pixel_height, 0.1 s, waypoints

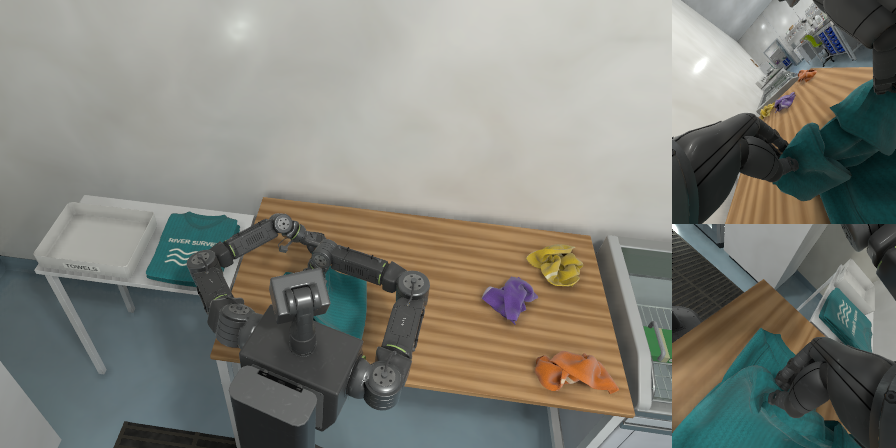R -31 1484 1109, 30 95 -6, -94 31 17, 2, tips 13 22 104, 17 37 103, 4 38 105, -11 39 103, -24 40 92. L 0 1483 1268, 30 95 -3, -95 30 9, 0, tips 16 -33 104, 17 -48 106, 2 -44 105, -10 -39 102, -23 -40 92. Base. Camera 1651, 2 72 69, 100 -3 0

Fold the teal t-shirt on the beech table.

R305296139499495491498t504531487i498485491m500492495r500500500l500501500 L316260139500505491499t501469483i499519491m502508495r500503499l500499500 B500500500
